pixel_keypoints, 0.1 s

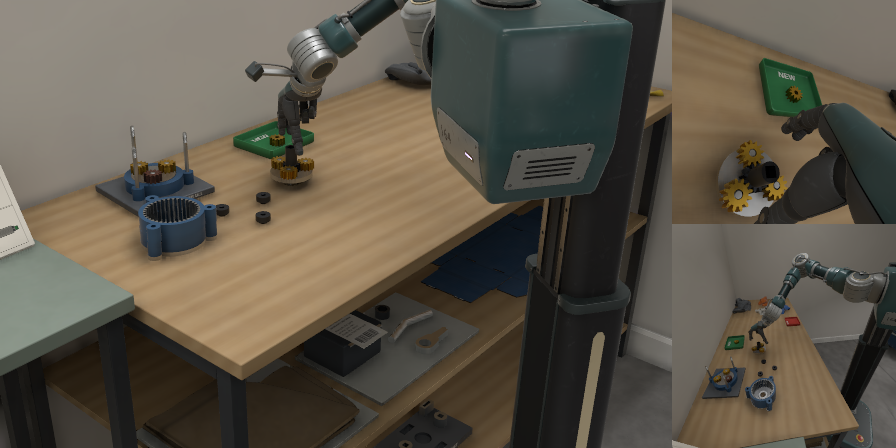R -85 -166 1732, 0 89 46, -28 -44 85, 96, tips 15 -9 124, 23 102 125, 6 103 125, -10 41 66, -21 38 59. Base. Camera 731, 1 -89 -45

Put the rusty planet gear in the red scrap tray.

R454278498463383498449351498t500500501i500501500m500500500r500499500l500500500 B500500500
